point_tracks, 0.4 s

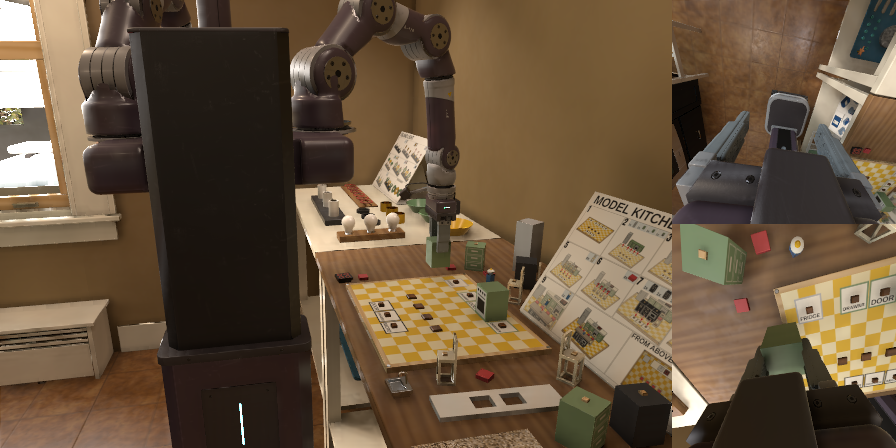R 261 51 1218, 2 96 29, 12 28 -95, 47. L -370 -132 1329, 2 96 28, 99 -6 15, 94. Base. Camera 493, -2 -96 -28
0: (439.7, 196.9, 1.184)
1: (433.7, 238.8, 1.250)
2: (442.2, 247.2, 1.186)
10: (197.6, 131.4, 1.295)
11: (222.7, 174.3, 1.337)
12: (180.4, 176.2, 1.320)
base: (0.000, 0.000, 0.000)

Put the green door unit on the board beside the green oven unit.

0: (452.9, 202.1, 1.129)
1: (441.9, 247.3, 1.184)
2: (459.8, 253.0, 1.142)
10: (197.4, 131.4, 1.295)
11: (222.7, 174.3, 1.337)
12: (180.4, 176.3, 1.320)
